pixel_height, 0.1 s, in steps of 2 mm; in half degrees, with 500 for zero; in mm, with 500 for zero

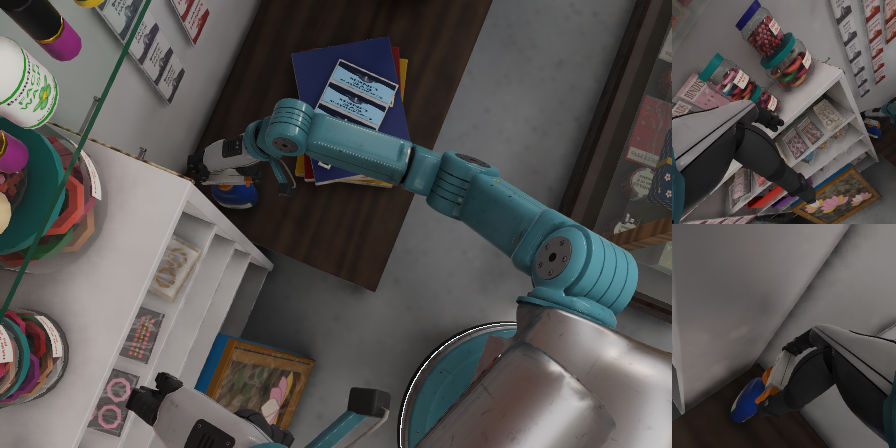R -187 1308 260, -8 98 -17, -100 -7 6, 86, tips 15 -2 124, 21 99 126, 4 100 125. L -99 673 -76, 0 100 0, 92 0 -38, 96, tips 15 12 123, 21 -106 124, 4 -106 125. Camera 1525, 0 99 13, 100 0 0

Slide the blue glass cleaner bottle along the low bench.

R242181111500517501485t501531500i499483503m500489500 L220412426
